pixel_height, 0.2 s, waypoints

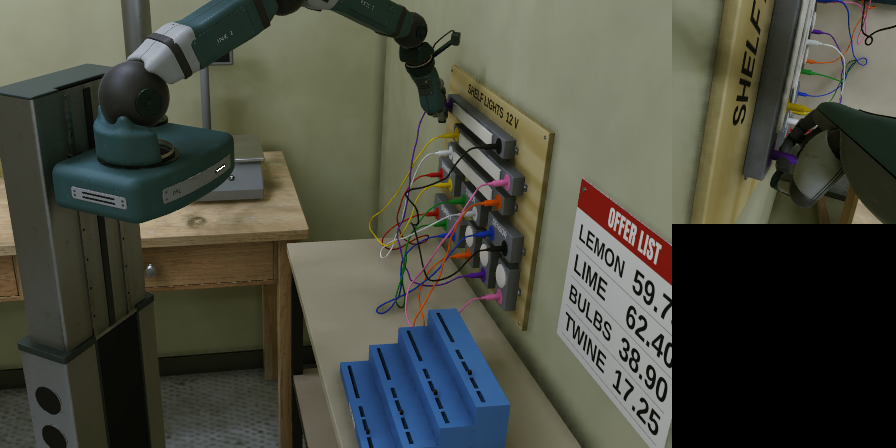R 268 475 1756, 44 48 76, -1 85 -53, 0, tips 15 35 107, 19 55 109, 7 45 62. Base. Camera 854, 1 41 91, 100 -2 0

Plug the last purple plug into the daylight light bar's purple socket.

R443106379500500500503t500497500i499503500m500500500 B500500499
